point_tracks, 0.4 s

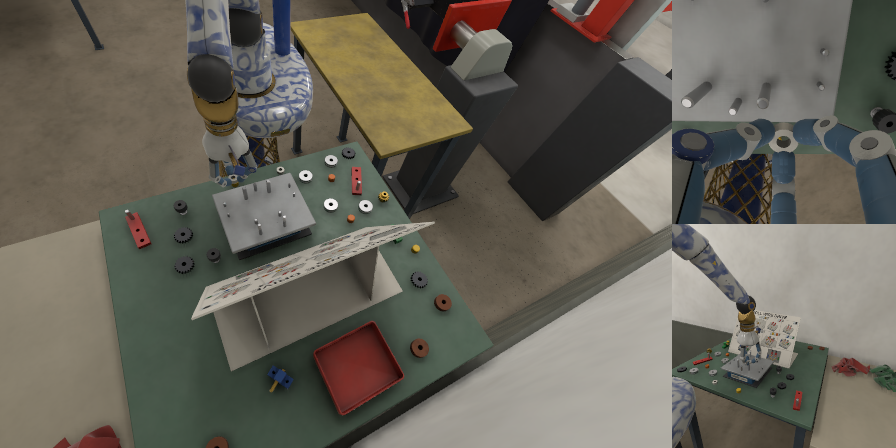R -241 -111 740, -13 53 84, -99 -11 -9, 16, tips 0 -16 145, 14 8 145, -14 8 146. Base. Camera 725, 12 -51 -85
0: (223.5, 136.7, 0.640)
1: (239.7, 176.3, 0.742)
2: (223.9, 174.4, 0.739)
3: (0.000, -0.016, 0.145)
4: (0.014, 0.008, 0.145)
5: (-0.014, 0.008, 0.146)
base: (0.000, 0.000, 0.000)

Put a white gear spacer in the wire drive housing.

0: (234.3, 143.4, 0.637)
1: (246.1, 181.7, 0.739)
2: (236.9, 180.6, 0.738)
3: (0.000, -0.008, 0.142)
4: (0.002, 0.001, 0.140)
5: (-0.001, 0.001, 0.139)
